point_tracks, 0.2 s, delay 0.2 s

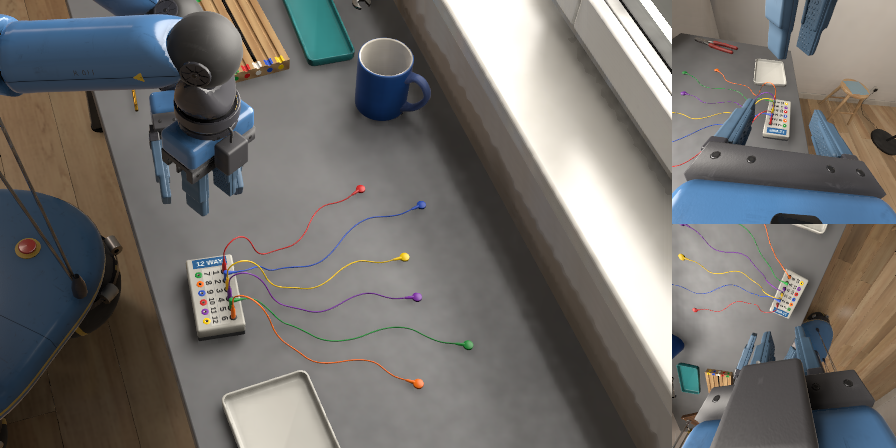R -143 -37 1285, -6 61 79, -67 56 -48, 32. L -165 -45 1374, 18 95 -24, -97 14 -17, 77. Camera 1205, 6 -61 -79
0: (207.0, 119.7, 1.190)
1: (226.3, 178.7, 1.298)
2: (193.6, 203.3, 1.273)
10: (186.5, 95.5, 1.403)
11: (161.1, 191.4, 1.365)
12: (239.9, 181.0, 1.382)

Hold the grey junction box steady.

0: (209.2, 147.1, 1.225)
1: (227.7, 202.3, 1.332)
2: (195.9, 226.7, 1.307)
10: (188.0, 119.2, 1.438)
11: (163.3, 213.3, 1.400)
12: (240.1, 202.9, 1.417)
